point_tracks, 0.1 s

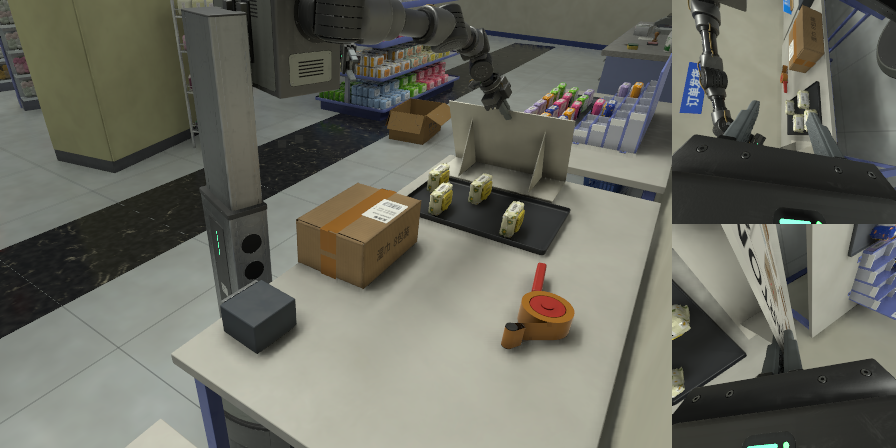R 583 -369 1586, 60 62 50, 50 -78 37, 3. L 66 -573 1737, 20 69 -69, -6 72 70, 66. Base. Camera 1494, 0 -87 -49
0: (492.0, 86.8, 1.526)
1: (506.0, 116.4, 1.582)
2: (508.5, 111.7, 1.591)
10: (345.9, 54.1, 1.820)
11: (351.9, 79.2, 1.767)
12: (354.0, 57.3, 1.707)
base: (0.000, 0.000, 0.000)

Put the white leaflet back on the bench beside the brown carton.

0: (493.2, 78.6, 1.513)
1: (507.6, 108.3, 1.570)
2: (509.8, 104.2, 1.577)
10: (345.8, 54.0, 1.819)
11: (351.8, 79.1, 1.766)
12: (353.8, 57.2, 1.706)
